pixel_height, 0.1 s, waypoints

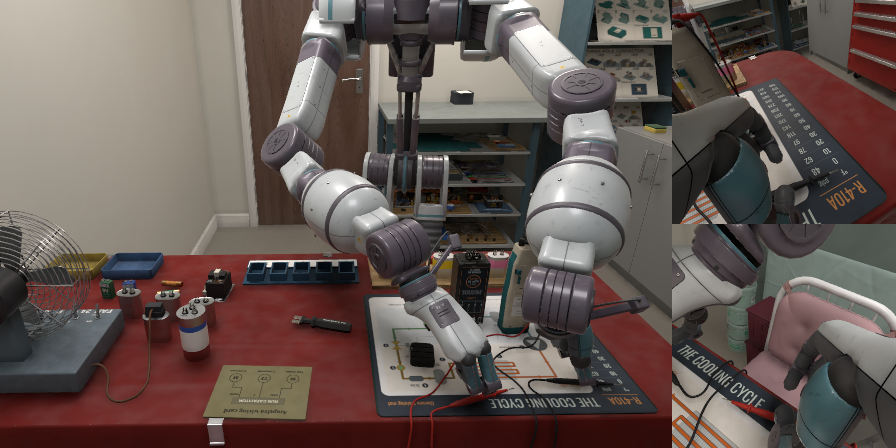R 224 546 617, 33 94 9, 28 -1 -96, 10, tips 24 37 133, 26 80 135, 8 54 93. L 420 558 662, 35 93 -6, -14 -1 -99, 17, tips 24 -32 133, 25 -84 135, 9 -54 93. Base. Camera 600, 0 39 92, 100 1 0

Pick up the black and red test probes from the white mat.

R471386034500500500499t500500500i500500500m500500500 L572375022500500500494t500496500i500505500m500500499 B500500500
